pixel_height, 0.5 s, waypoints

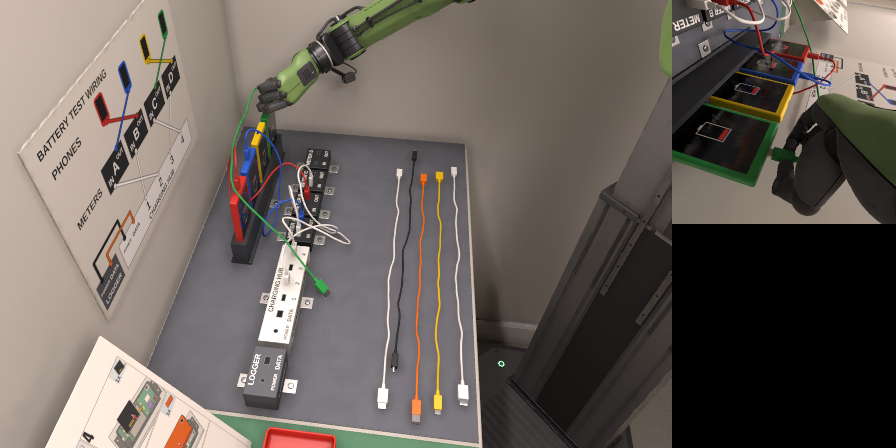R -160 652 966, -88 44 16, -18 -1 -98, 0, tips 17 39 104, 19 59 107, 6 44 66, -10 41 58. Base. Camera 824, 0 73 69, 100 0 0

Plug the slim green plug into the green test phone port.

R259100169500501497500t502516491i502483489m500501497r500501498 B500500500
